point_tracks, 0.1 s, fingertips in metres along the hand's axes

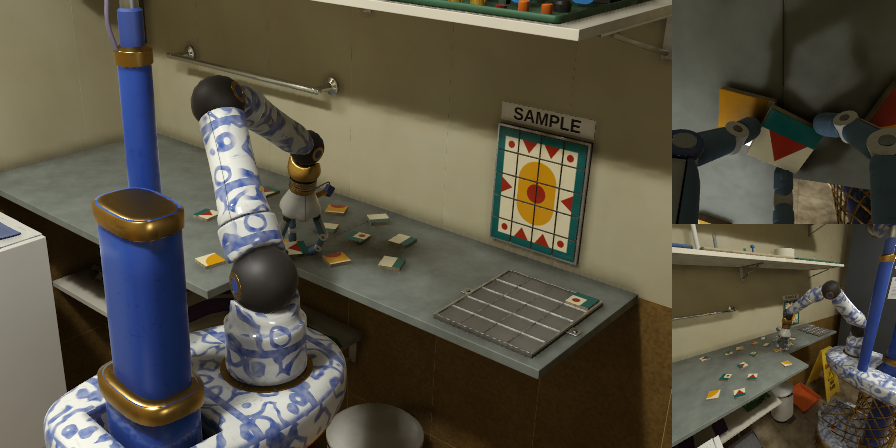R -90 49 1972, -11 84 54, 29 54 -79, 51, tips 0 -30 146, 32 18 146, -29 16 146. Base. Camera 838, 1 -92 -39
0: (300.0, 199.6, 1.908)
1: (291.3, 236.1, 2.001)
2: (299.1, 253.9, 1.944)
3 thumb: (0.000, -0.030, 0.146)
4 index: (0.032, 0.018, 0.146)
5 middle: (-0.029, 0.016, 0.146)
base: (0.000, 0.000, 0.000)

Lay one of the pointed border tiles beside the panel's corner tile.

0: (299.5, 195.8, 1.905)
1: (291.4, 234.4, 1.991)
2: (297.8, 248.3, 1.947)
3 thumb: (0.000, -0.025, 0.144)
4 index: (0.021, 0.012, 0.144)
5 middle: (-0.020, 0.013, 0.143)
